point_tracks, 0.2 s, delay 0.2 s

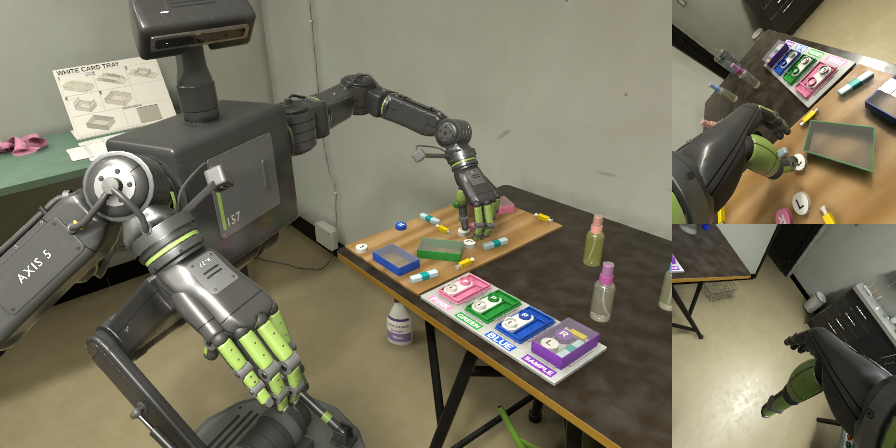R -89 150 553, 8 89 44, 84 17 -51, 96, tips 15 -12 123, 21 106 124, 4 106 125, -13 107 122, -28 104 102. L 307 13 1184, 8 89 44, -37 -39 84, 36, tips 15 -21 125, 24 -73 126, 7 -72 126, -10 -40 66, -22 -39 60. Base. Camera 620, -8 -89 -44
0: (231.5, 268.3, 0.500)
1: (210.9, 349.6, 0.582)
2: (295.3, 383.9, 0.524)
3: (0.015, -0.012, 0.123)
4: (0.021, 0.106, 0.124)
5: (0.004, 0.106, 0.125)
6: (-0.013, 0.107, 0.122)
7: (-0.028, 0.104, 0.102)
10: (472.9, 179.2, 1.131)
11: (463.9, 223.9, 1.208)
12: (478.6, 233.8, 1.160)
13: (0.015, -0.021, 0.125)
14: (0.024, -0.073, 0.126)
15: (0.007, -0.072, 0.126)
16: (-0.010, -0.040, 0.066)
17: (-0.022, -0.039, 0.060)
base: (0.000, 0.000, 0.000)

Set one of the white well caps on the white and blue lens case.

0: (231.8, 268.2, 0.500)
1: (211.1, 349.5, 0.583)
2: (295.5, 383.8, 0.524)
10: (470.4, 178.3, 1.153)
11: (464.4, 221.7, 1.231)
12: (473.3, 232.4, 1.181)
13: (0.015, -0.022, 0.125)
14: (0.023, -0.073, 0.126)
17: (-0.021, -0.039, 0.060)
